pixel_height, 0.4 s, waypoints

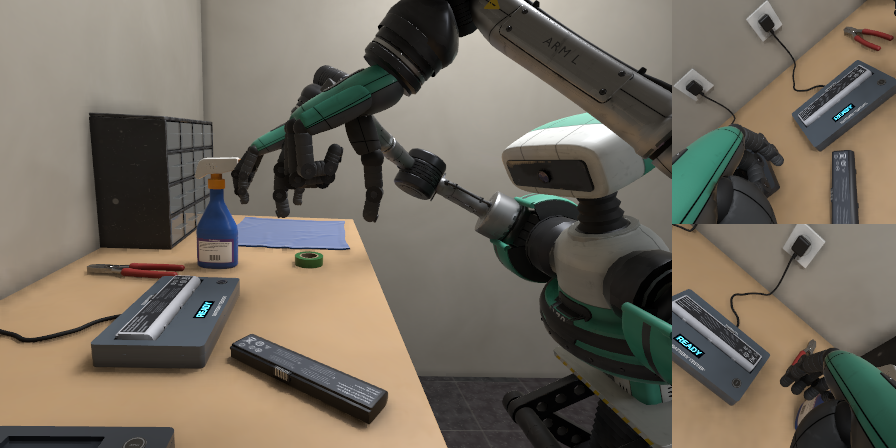R -107 109 676, 0 100 -5, -99 -1 -15, 74, tips 15 2 125, 21 91 126, 4 91 125, -12 92 122, -27 94 108. L -7 72 396, 1 100 4, 100 -1 -5, 50, tips 15 -2 124, 15 -91 125, 6 -44 75, -10 -40 67, -21 -39 59. Camera 278, 1 22 98, 100 -5 0

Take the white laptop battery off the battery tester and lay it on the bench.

R233234103496495501501t500500500i500500500m500499500r500500500l500500500 L237242161503506501501t500500500m499500500r500500499l500500500
